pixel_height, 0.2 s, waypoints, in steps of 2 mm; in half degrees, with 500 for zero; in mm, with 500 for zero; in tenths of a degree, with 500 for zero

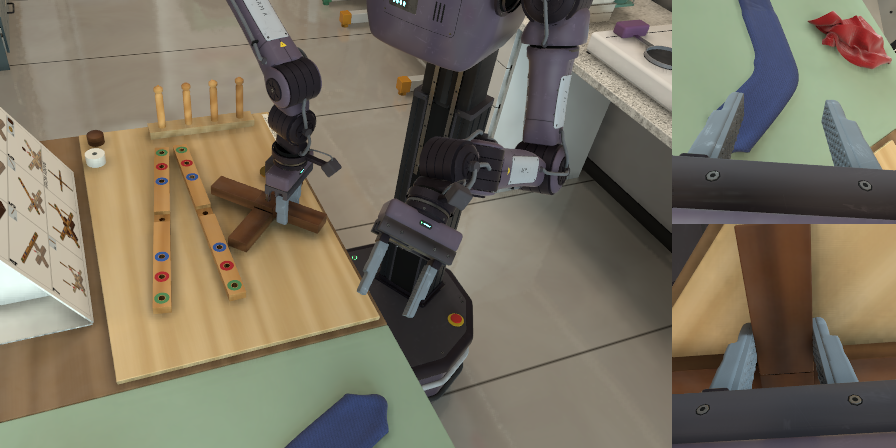R -23 819 958, 0 100 0, -41 0 -91, 39. L 125 632 575, -38 57 -73, -92 -35 20, 60. Base. Camera 1674, 6 66 75, 100 -9 0

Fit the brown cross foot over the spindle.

R287210427500500500461 L387296521500500500500 B500501500
